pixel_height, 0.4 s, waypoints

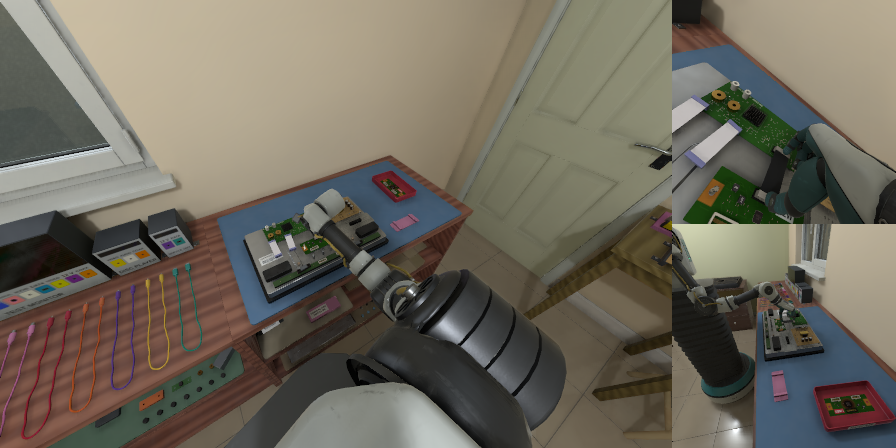R -85 628 589, -1 100 2, -51 -3 86, 39, tips 15 8 124, 15 82 125, 6 44 75, -10 40 66, -22 39 59. Base. Head -46 46. Camera 714, 0 72 69, 100 0 0

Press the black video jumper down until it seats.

R313226086497500499502t501501501i501506501m500500500r500500500l500500500 B500500500
